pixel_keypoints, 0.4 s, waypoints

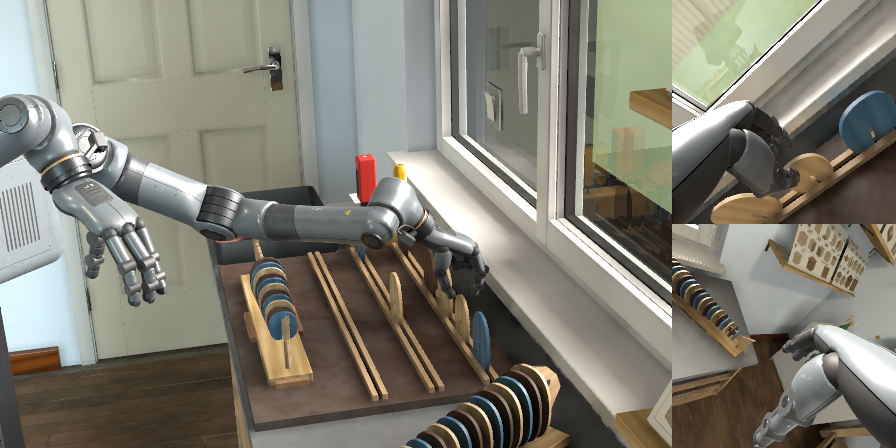R -276 70 1361, 5 94 34, 79 17 -58, 96, tips 17 -13 122, 29 106 123, 6 107 125, -18 107 121. L 235 121 1963, 16 92 37, -98 20 -7, 26, tips 17 -26 123, 25 -68 125, 6 -68 124, -13 -40 66. Base. Camera 1727, -5 -94 -34

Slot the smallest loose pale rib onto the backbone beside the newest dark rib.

R275448500 L617522503617611503632606503t500492500i499510500m500509500r500500500 B500500500
